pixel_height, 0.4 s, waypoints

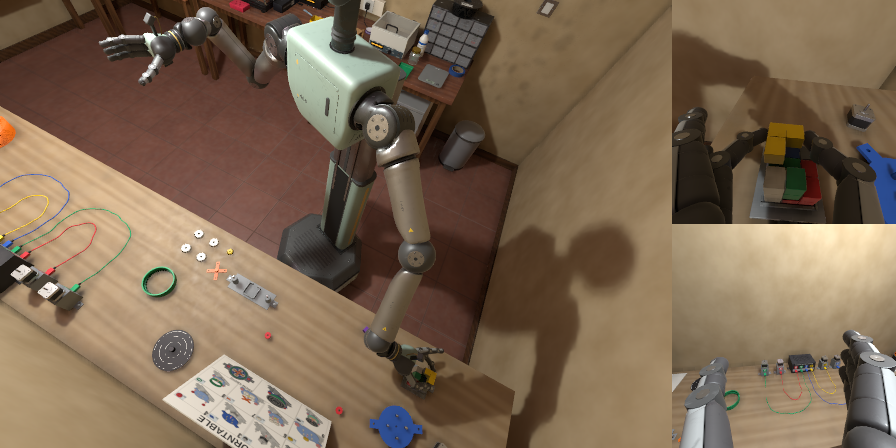R -538 576 830, -63 7 -77, -77 -14 62, 126, tips 0 -75 145, 23 74 147, 0 74 147, -23 74 147. L 440 1071 69, 84 35 -42, -44 -2 -90, 36, tips 0 30 145, 23 -89 140, 0 -24 147, -23 -89 139. Base. Camera 1153, 10 86 51, 99 -12 0

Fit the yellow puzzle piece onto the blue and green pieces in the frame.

R126064577 L428375077501500499484t500496499i500500500m500505498r500500500 B500500500
